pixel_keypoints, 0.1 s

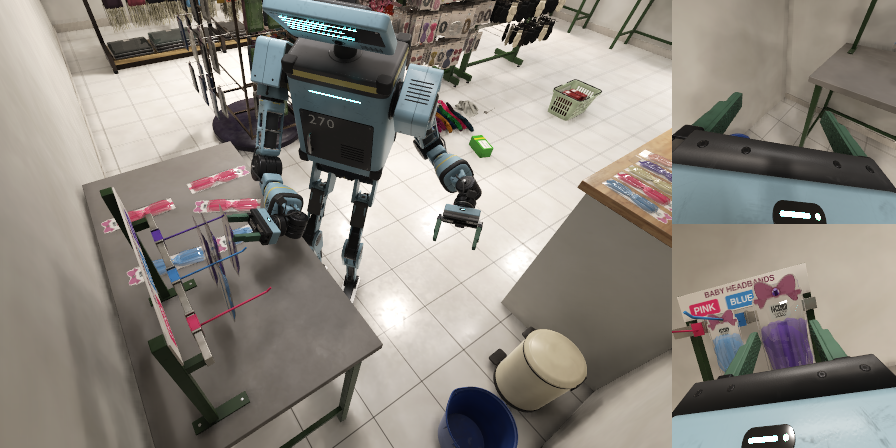R -283 11 967, -74 5 -67, -54 -64 55, 69. L 377 54 1133, -37 83 -41, -90 -21 39, 110. Base. Camera 996, 5 -67 -74

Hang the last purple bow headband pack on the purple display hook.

R432503500400522503389493498 L625478500 B500500500
